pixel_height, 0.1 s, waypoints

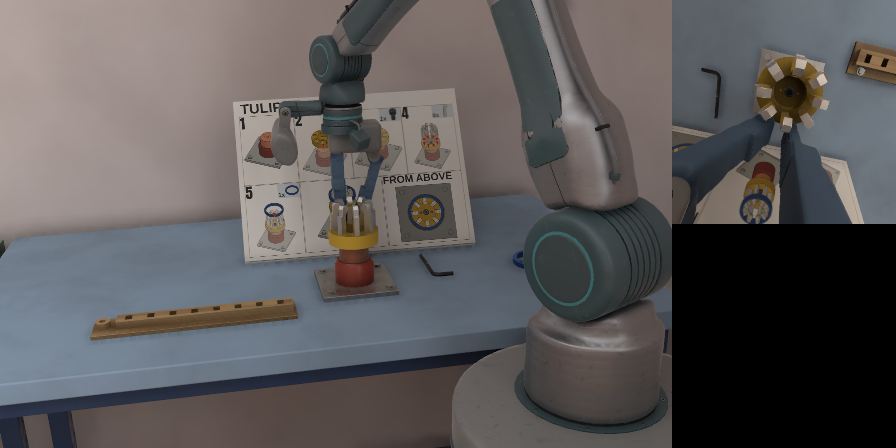R 1 381 1204, 0 100 -3, -100 0 -7, 14. Camera 491, -1 32 95, 100 4 0

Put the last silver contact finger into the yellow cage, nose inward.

R344197134501499500499
